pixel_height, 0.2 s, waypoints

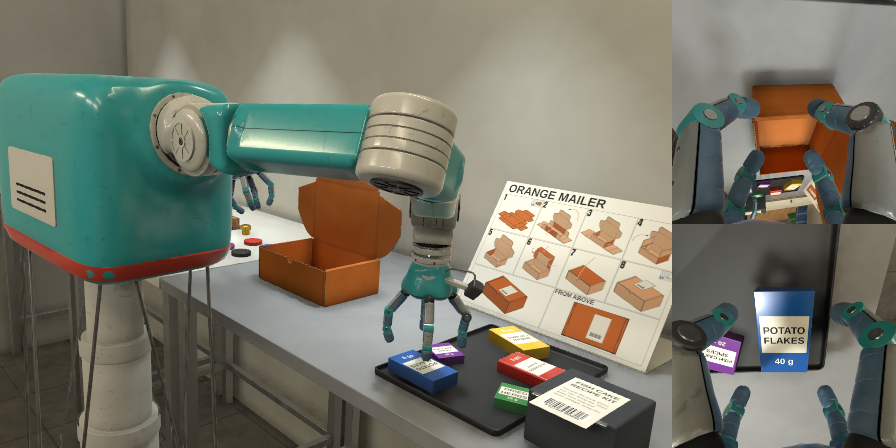R 157 377 896, 0 100 1, -99 0 11, 98, tips 0 -56 123, 56 0 123, 0 56 123, -56 0 123. L -191 282 1471, 33 93 -15, 5 14 99, 56, tips 0 35 123, 35 0 123, 0 -35 123, -35 0 123. Base. Camera 448, 1 21 98, 100 -4 0

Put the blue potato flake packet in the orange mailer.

R424345057500500500501t500499500i501500500m500501500r499500500 L254204166500500500501t500500500i501500500m500500500r500500500 B500500500
